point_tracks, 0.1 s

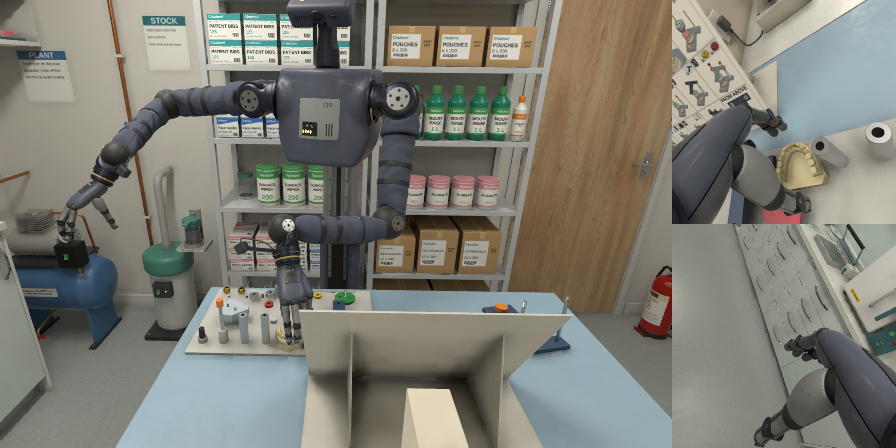R -679 19 1108, -1 93 36, -70 25 -67, 96, tips 15 -12 123, 21 106 124, 4 106 125, -13 107 122, -28 104 102. L -110 232 922, -1 93 36, -30 -35 89, 86, tips 15 4 124, 24 -97 126, 6 -97 125, -10 -40 66, -22 -39 60. Base. Camera 615, 1 -93 -37
0: (80.6, 188.2, 1.064)
1: (112.6, 224.5, 1.147)
2: (66.1, 235.5, 1.069)
3: (0.015, -0.012, 0.123)
4: (0.021, 0.106, 0.124)
5: (0.004, 0.106, 0.125)
6: (-0.013, 0.107, 0.122)
7: (-0.028, 0.104, 0.102)
10: (285.4, 277.8, 0.878)
11: (283.2, 311.1, 0.969)
12: (292.1, 337.5, 0.875)
13: (0.015, 0.004, 0.124)
14: (0.024, -0.097, 0.126)
15: (0.006, -0.097, 0.125)
16: (-0.010, -0.040, 0.066)
17: (-0.022, -0.039, 0.060)
base: (0.000, 0.000, 0.000)

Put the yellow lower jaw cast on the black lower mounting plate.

0: (80.5, 188.3, 1.064)
1: (112.4, 224.6, 1.147)
2: (66.0, 235.6, 1.069)
10: (286.1, 280.2, 0.881)
11: (284.0, 313.9, 0.969)
12: (292.5, 338.9, 0.880)
13: (0.015, -0.001, 0.124)
14: (0.024, -0.094, 0.126)
15: (0.006, -0.093, 0.125)
16: (-0.010, -0.040, 0.065)
17: (-0.021, -0.039, 0.059)
